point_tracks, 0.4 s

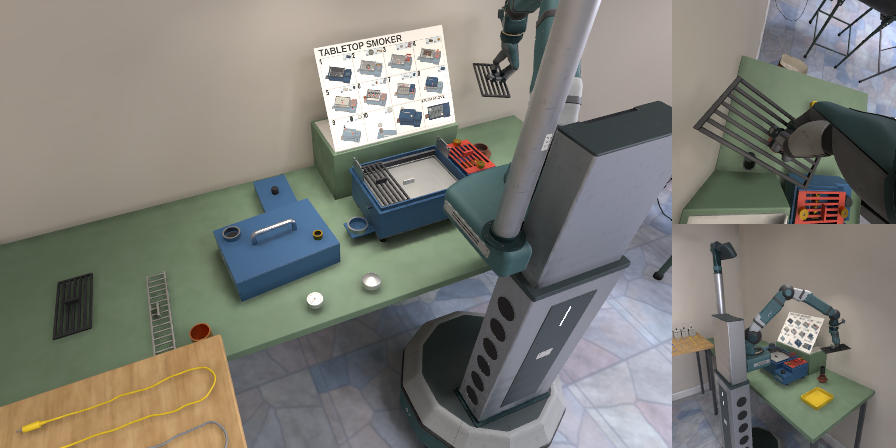R 507 -484 1468, -56 50 66, 81 49 32, 0, tips 40 63 112, 22 49 122, 5 41 112. Base. Camera 960, -3 -72 -69
0: (518.8, 49.0, 1.389)
1: (486.3, 74.6, 1.465)
2: (490.5, 78.2, 1.472)
3: (0.040, 0.063, 0.112)
4: (0.022, 0.049, 0.122)
5: (0.005, 0.041, 0.112)
base: (0.000, 0.000, 0.000)

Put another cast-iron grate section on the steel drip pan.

0: (517.8, 32.5, 1.347)
1: (486.1, 63.3, 1.406)
2: (490.1, 66.4, 1.416)
3: (0.019, 0.063, 0.114)
4: (0.022, 0.047, 0.122)
